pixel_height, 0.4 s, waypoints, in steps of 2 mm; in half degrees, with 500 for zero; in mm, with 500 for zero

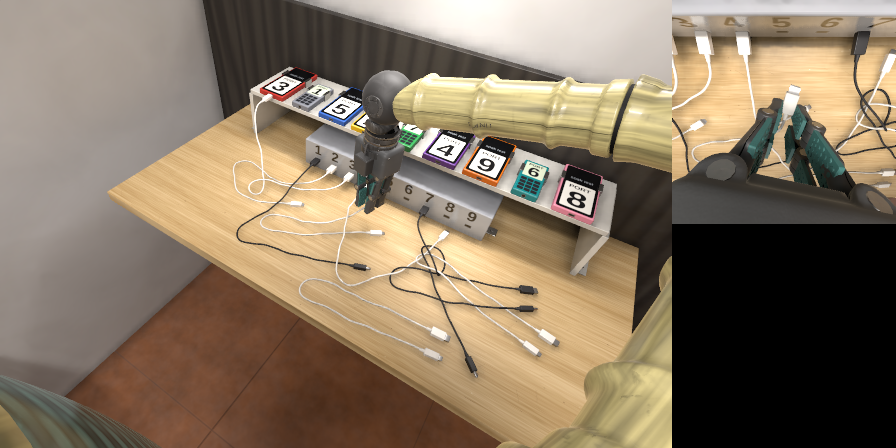R 104 544 581, 0 100 0, 66 0 -75, 15. Camera 1427, 4 73 68, 100 -6 0

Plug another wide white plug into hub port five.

R373205424500467500485
